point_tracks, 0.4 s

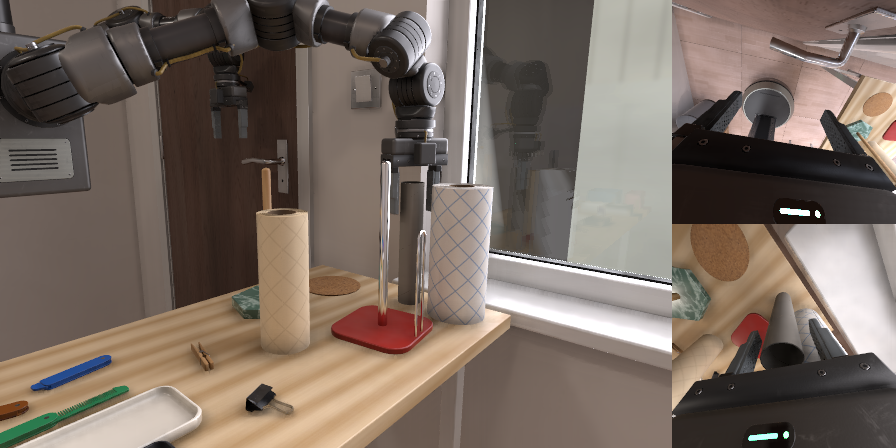R 139 -33 786, 0 98 20, 93 -7 36, 67. L -289 -245 1177, 0 98 19, 74 13 -66, 110. Camera 302, 0 -98 -19
0: (413.8, 137.6, 0.762)
1: (390.5, 206.4, 0.770)
2: (432.1, 203.5, 0.801)
10: (226.6, 87.0, 1.154)
11: (243.1, 132.7, 1.134)
12: (215.7, 133.1, 1.220)

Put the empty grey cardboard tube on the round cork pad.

0: (413.7, 144.2, 0.764)
1: (391.3, 212.7, 0.773)
2: (431.3, 209.6, 0.803)
10: (226.7, 87.0, 1.154)
11: (243.1, 132.7, 1.134)
12: (215.7, 133.2, 1.221)
